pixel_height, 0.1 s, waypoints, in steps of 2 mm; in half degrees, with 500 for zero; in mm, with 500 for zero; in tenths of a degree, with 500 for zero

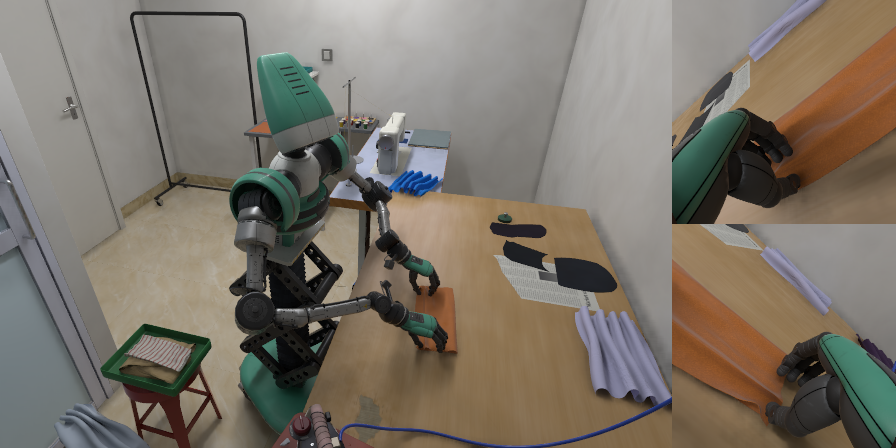R 258 910 859, 26 97 -1, 96 -26 -7, 33, tips 16 25 124, 21 73 126, 4 74 125, -12 75 122, -27 77 110. L 289 913 1092, 17 98 -5, -95 18 25, 22, tips 15 -31 125, 21 -67 126, 4 -67 125, -13 -68 122, -27 -70 109. Base. Camera 1731, -1 51 86, 100 1 0

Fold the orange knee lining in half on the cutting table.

R427343410500500500501t500499500i500500500m500500500r500500500l500500500 L425291409500500499499t500499499i500500500m500500500r500500500l500500500 B500500500
